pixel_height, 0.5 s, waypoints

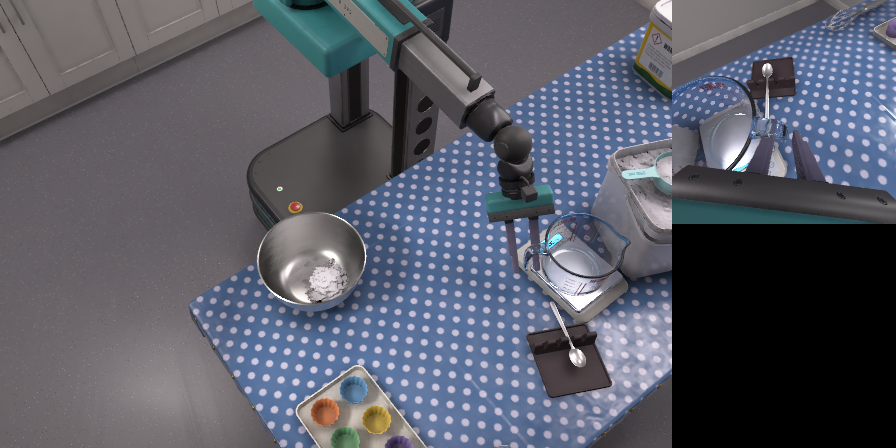R 347 1210 712, 17 83 -53, -98 19 -2, 31. Camera 1282, -4 82 56, 100 4 0

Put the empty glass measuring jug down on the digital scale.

R521220162500499500540
